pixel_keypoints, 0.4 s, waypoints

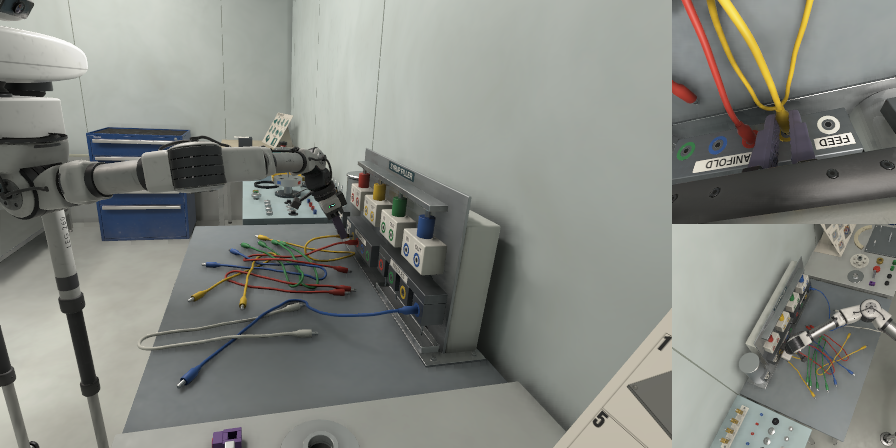R 17 26 1094, 38 85 37, -22 -31 93, 13. Base. Camera 1240, 5 -95 -32

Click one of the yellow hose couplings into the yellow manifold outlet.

R494458503512514509511510498 B500500500
